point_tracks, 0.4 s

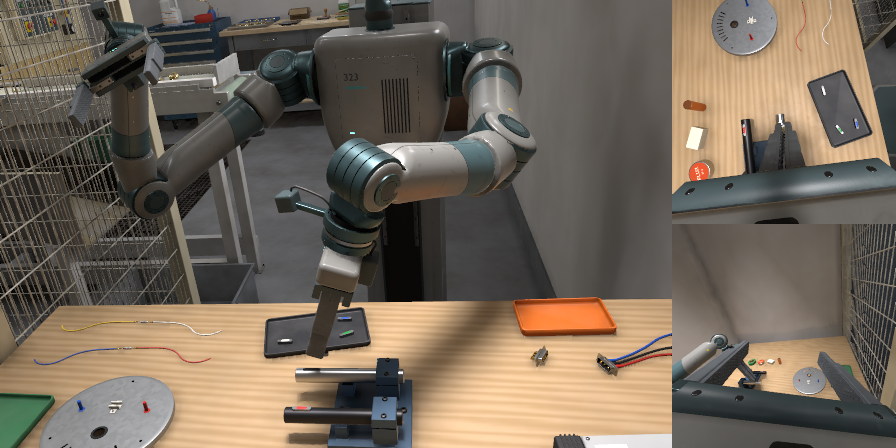R -349 -199 891, 20 59 -78, -88 46 12, 128. L -26 165 778, -23 86 46, 13 -44 89, 5. Camera 561, -10 -90 -43
0: (120.0, 67.6, 0.985)
1: (152.5, 73.0, 0.882)
2: (73.6, 118.7, 0.900)
10: (336.5, 272.1, 0.722)
11: (317.6, 338.1, 0.789)
12: (314.7, 349.5, 0.767)

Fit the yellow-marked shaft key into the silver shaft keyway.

0: (120.1, 67.6, 0.985)
1: (152.6, 73.0, 0.882)
2: (73.6, 118.6, 0.900)
10: (337.7, 282.5, 0.722)
11: (318.6, 349.5, 0.785)
12: (316.3, 358.8, 0.767)
